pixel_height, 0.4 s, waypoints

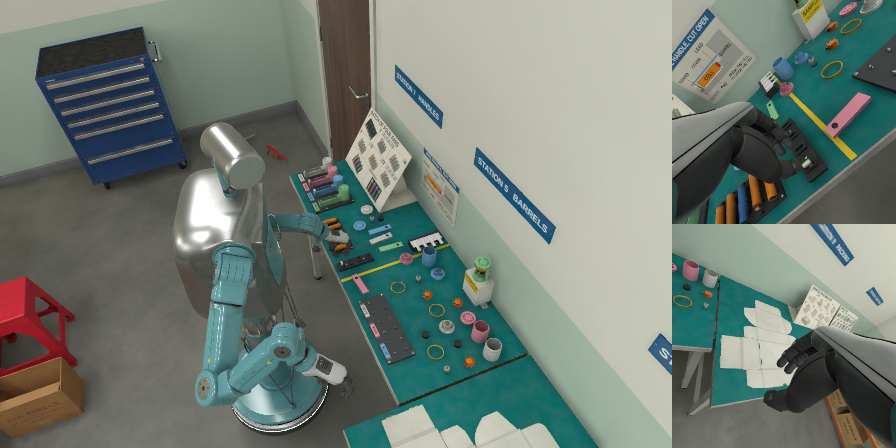R -91 1206 595, 1 100 0, 94 -1 -34, 38, tips 15 20 125, 21 73 125, 4 73 125. L -86 1452 1263, 0 100 0, -95 0 -31, 18, tips 15 -30 124, 21 -64 126, 4 -63 125. Base. Camera 1536, -5 71 70, 100 7 0

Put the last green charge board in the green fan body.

R333385330500500500501t500499500 L341261037500499500501t500500500i500500500m500500500 B500500500
